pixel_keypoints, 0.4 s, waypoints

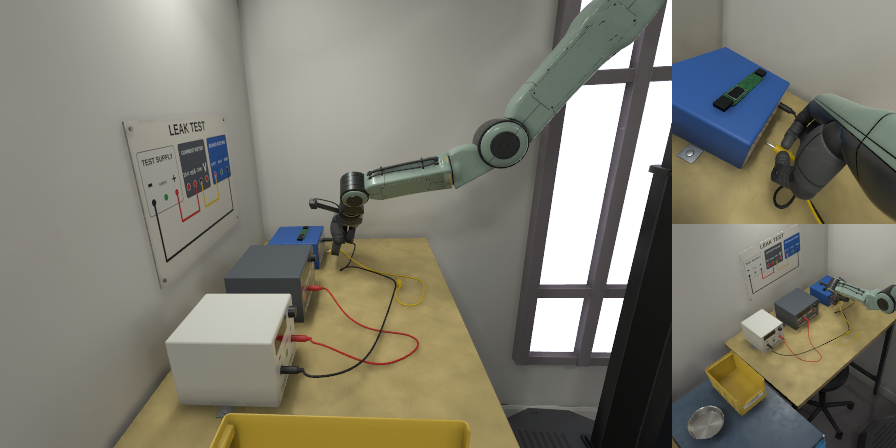R -2 87 1066, -15 93 32, 6 -31 95, 0, tips 24 42 129, 25 66 131, 8 54 75, -13 52 67. Camera 457, -5 -95 -32

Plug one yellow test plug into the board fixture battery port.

R502484497494541496495538496t502509496i502491494m500500501r500500499
